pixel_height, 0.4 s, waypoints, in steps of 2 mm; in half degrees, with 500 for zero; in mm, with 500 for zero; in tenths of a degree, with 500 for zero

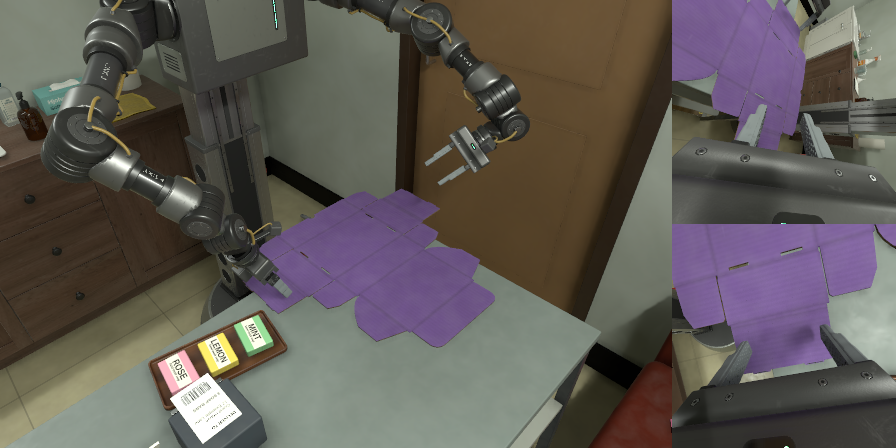R -186 795 829, 32 91 28, 66 0 -75, 96. L 220 661 1059, -83 55 -12, -52 -65 55, 48. Base. Camera 1609, -3 61 79, 100 5 0

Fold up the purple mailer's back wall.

R272284397 L435171474 B500500500
